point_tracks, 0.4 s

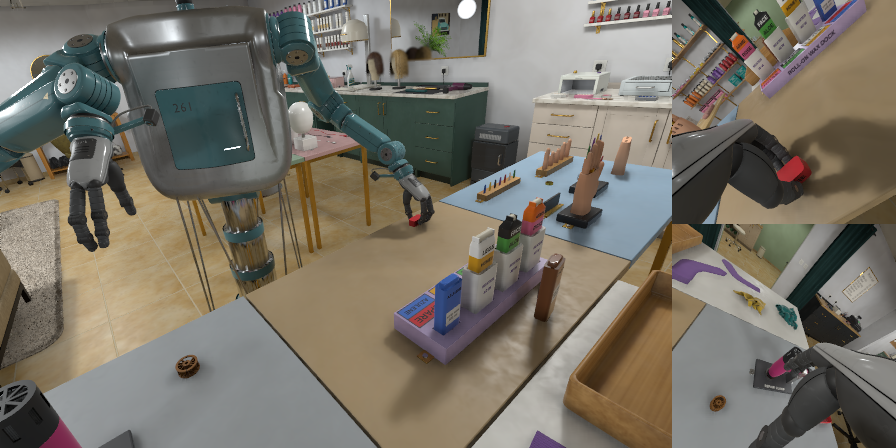R -359 -1 560, 10 89 45, 12 44 -89, 96, tips 15 -12 123, 21 106 124, 4 106 125. L 255 -17 1084, 10 89 45, -69 -26 67, 22, tips 15 -26 125, 21 -63 126, 4 -63 125. Base. Camera 1316, -10 -89 -45
0: (83.3, 150.2, 0.506)
1: (129.5, 208.4, 0.612)
2: (97.5, 239.7, 0.509)
3: (0.015, -0.012, 0.123)
4: (0.021, 0.106, 0.124)
5: (0.004, 0.106, 0.125)
10: (416.0, 181.9, 1.030)
11: (410.2, 216.0, 1.098)
12: (421.6, 219.4, 1.070)
13: (0.015, -0.026, 0.125)
14: (0.021, -0.063, 0.126)
15: (0.004, -0.063, 0.125)
base: (0.000, 0.000, 0.000)

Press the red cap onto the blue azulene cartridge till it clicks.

0: (83.3, 150.2, 0.506)
1: (129.5, 208.3, 0.612)
2: (97.5, 239.7, 0.509)
10: (416.0, 180.1, 1.027)
11: (412.6, 215.1, 1.089)
12: (419.0, 216.9, 1.074)
13: (0.019, -0.059, 0.112)
14: (0.020, -0.042, 0.118)
15: (0.004, -0.054, 0.121)
